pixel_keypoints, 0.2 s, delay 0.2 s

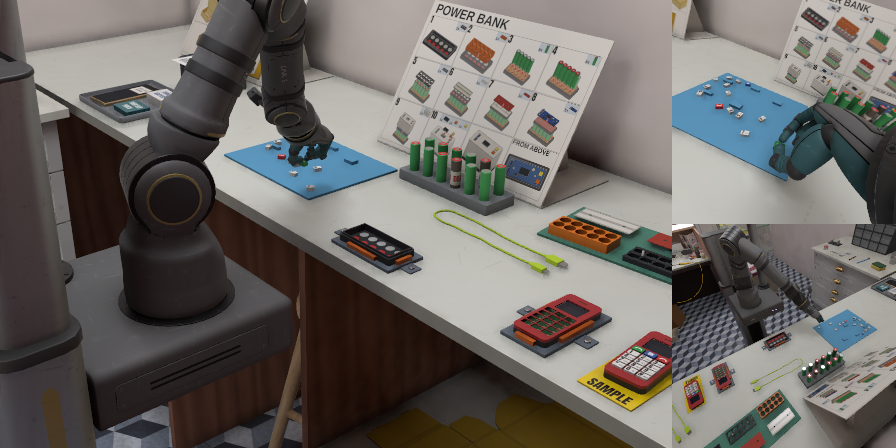R -55 -107 1555, -29 62 73, 80 -26 54, 0, tips 15 29 91, 16 46 93, 6 36 58. Base. Camera 640, 0 -90 -44

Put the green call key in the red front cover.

R534351445505432445517427447t500504498i500496498m500500500 B500500500
